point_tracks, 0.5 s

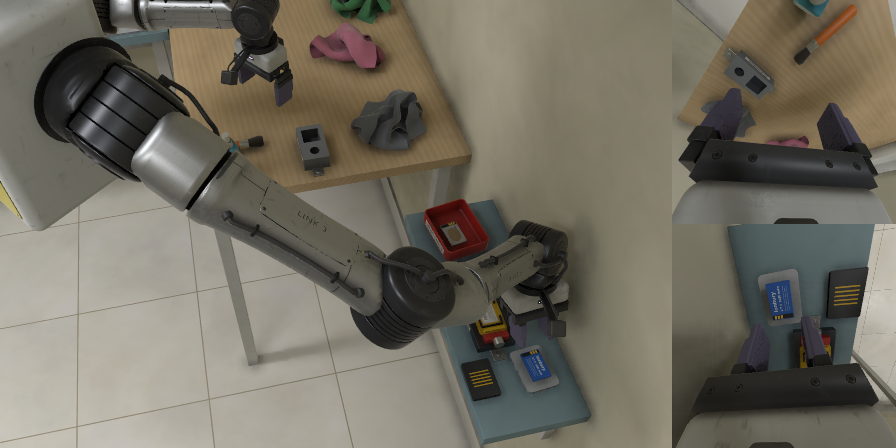R 330 180 1184, 11 83 54, -96 24 -17, 41. L -142 -277 1409, 2 61 79, -75 -52 41, 94. Base. Camera 1133, -2 -61 -79
0: (534.4, 273.7, 1.119)
1: (547.9, 325.5, 1.189)
2: (514.9, 335.1, 1.179)
10: (257.9, 35.1, 1.314)
11: (244.2, 72.2, 1.433)
12: (284.6, 97.0, 1.385)
base: (0.000, 0.000, 0.000)

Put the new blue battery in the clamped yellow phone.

0: (549.9, 304.4, 1.098)
1: (562.6, 355.5, 1.169)
2: (529.0, 365.2, 1.159)
10: (257.9, 35.0, 1.314)
11: (244.2, 72.0, 1.433)
12: (284.6, 96.9, 1.385)
